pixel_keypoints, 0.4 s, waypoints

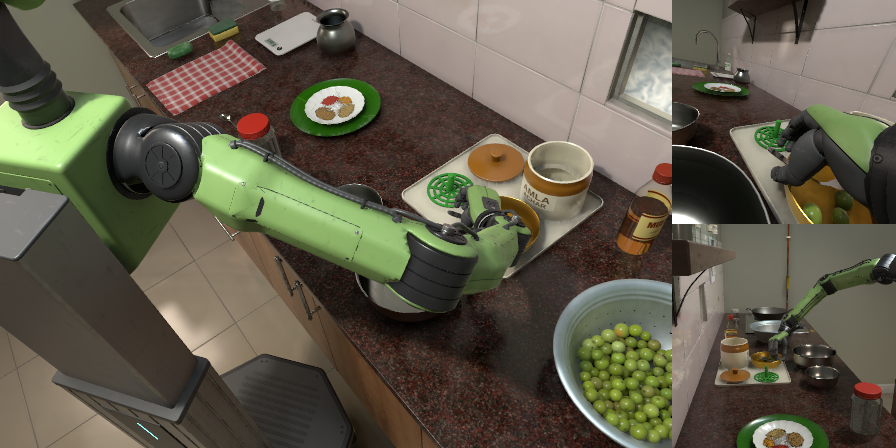R 259 -18 1074, -17 27 95, 23 -92 30, 32, tips 15 23 125, 24 70 125, 6 70 125, -10 40 66. Base. Camera 894, -15 -64 -76

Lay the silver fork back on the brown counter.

R647458501620497503623472499t500509500i500493500m500494500r500500500 B500500500
